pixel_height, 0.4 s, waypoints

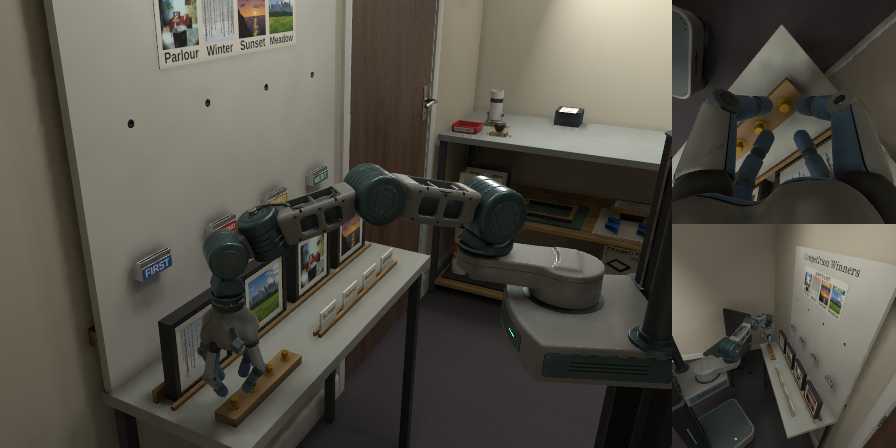R -186 724 976, 0 100 0, -88 0 47, 44, tips 0 -32 158, 32 0 158, 0 31 157, -31 0 157. Camera 809, 0 38 92, 100 -1 0

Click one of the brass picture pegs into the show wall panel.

R232386066500500500489t500506500i494500500m500495500r505500500
